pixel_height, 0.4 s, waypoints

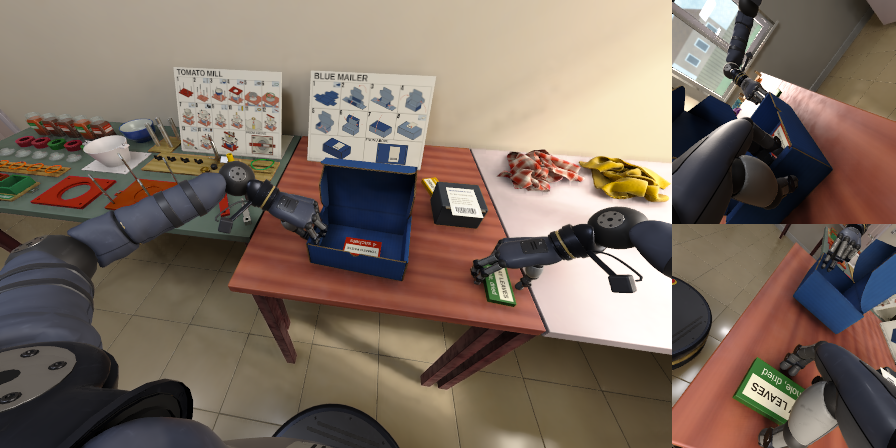R 378 509 297, 0 100 0, -97 0 24, 76, tips 15 1 124, 24 92 125, 7 92 125, -10 40 66, -21 39 60. L -54 468 390, 36 93 9, -87 30 40, 4, tips 15 -35 124, 23 -54 126, 1 -53 124, -10 -43 56, -22 -42 51. Base. Camera 523, 0 73 69, 100 0 0

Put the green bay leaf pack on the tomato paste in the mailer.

R498280014501500500501t500500500i500500500m500501500r500499499l500500500 L314238054502500506496t504470487i497516493m504513492r500500500l500500500 B500500500
